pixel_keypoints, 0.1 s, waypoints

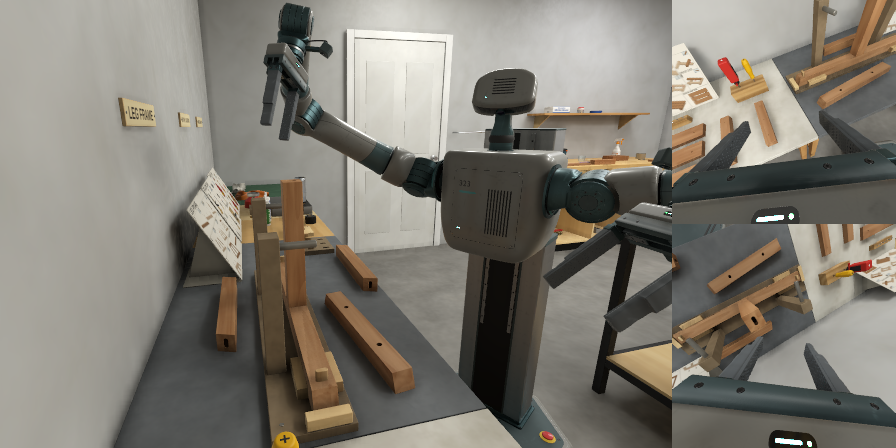R -135 -218 820, -17 98 -10, -31 -15 -94, 77. L 345 101 507, -76 63 15, 2 -21 98, 128. Base. Camera 514, -1 -97 -26

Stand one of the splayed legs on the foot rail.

R424314537435395524407375537 L819526501713578501782641501 B500500500
